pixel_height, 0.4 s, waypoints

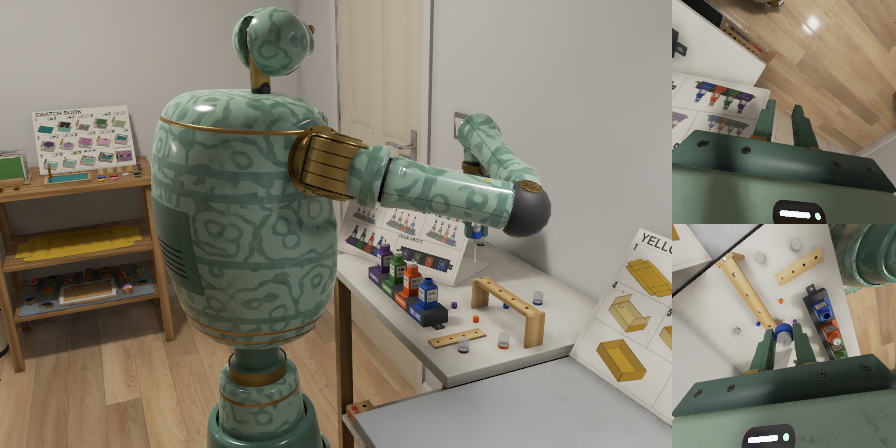R 289 466 1258, 1 100 1, -99 1 -10, 25. L -75 514 1732, 1 100 -1, -70 1 72, 24. Base. Camera 691, -1 33 94, 100 3 0

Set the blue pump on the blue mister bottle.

R434235204499452500490 L314193177500501501500 B500499500
